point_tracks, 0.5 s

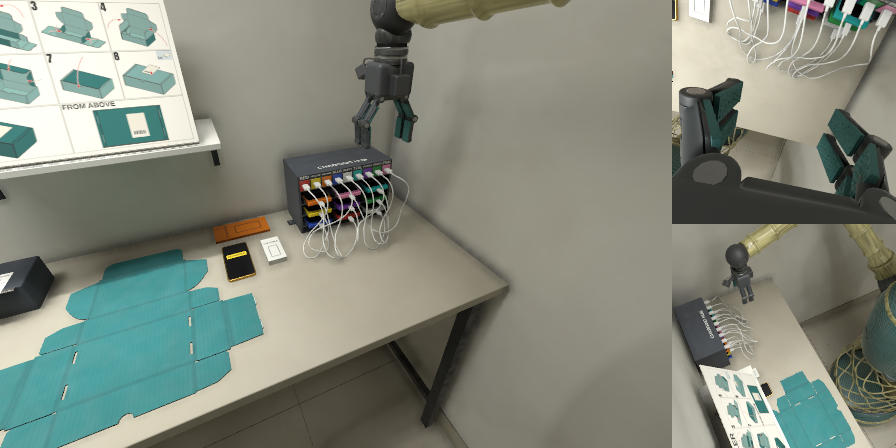R 103 -188 647, 0 83 56, 91 -23 34, 90. Base. Camera 532, 0 -83 -56
0: (387.8, 76.6, 0.580)
1: (360.0, 140.7, 0.629)
2: (403.3, 134.0, 0.666)
base: (0.000, 0.000, 0.000)

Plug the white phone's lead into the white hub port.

done
